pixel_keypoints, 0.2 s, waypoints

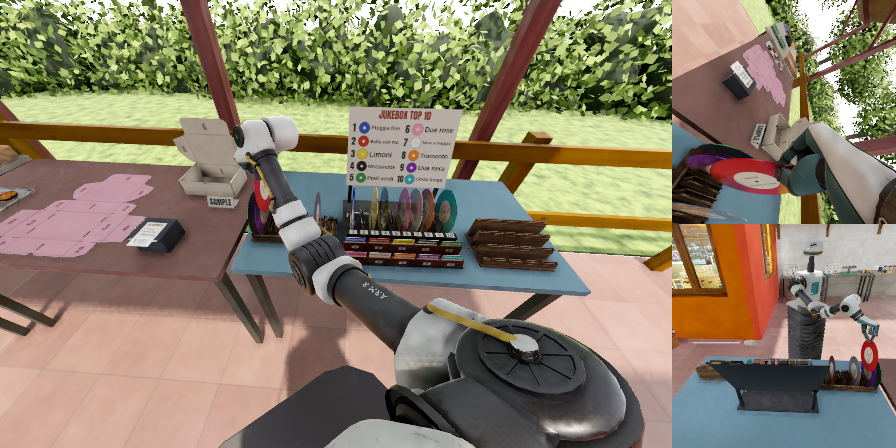R -250 -159 699, -7 32 95, -97 -25 1, 0, tips 15 42 123, 17 52 125, 6 45 63, -10 43 56, -22 41 51. Base. Head -32 43. Camera 680, 2 -71 -70

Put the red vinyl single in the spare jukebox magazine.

R410355437426401447420398447t505525488i504476486m500500500r500500500l501500500 B500500500
